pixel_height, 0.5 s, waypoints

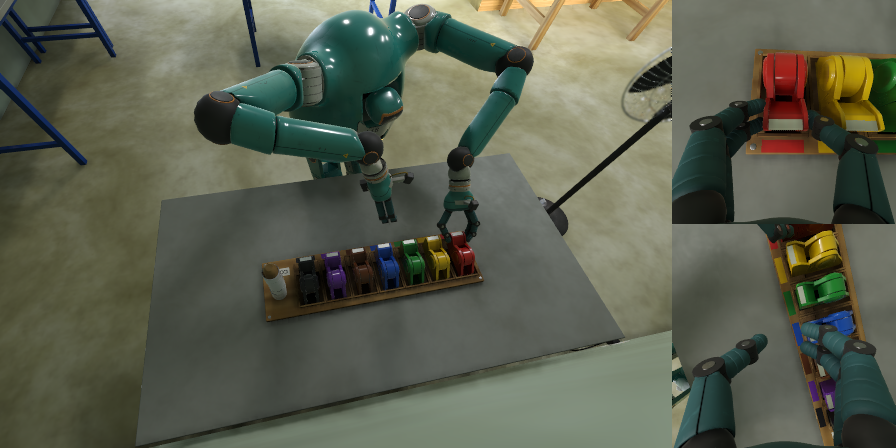R 166 709 460, 37 93 -6, -4 -5 -100, 36, tips 0 -27 146, 12 27 147, -12 26 146. L 395 824 436, 10 73 -68, -99 -1 -16, 40, tips 0 30 146, 12 -27 146, -12 -27 146. Base. Camera 879, 2 87 50, 100 -3 0

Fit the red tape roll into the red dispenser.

R388208170500500500502t500498500i500502500m500502501 L456236053500500500506t500502500i500497500m500497500 B500500500
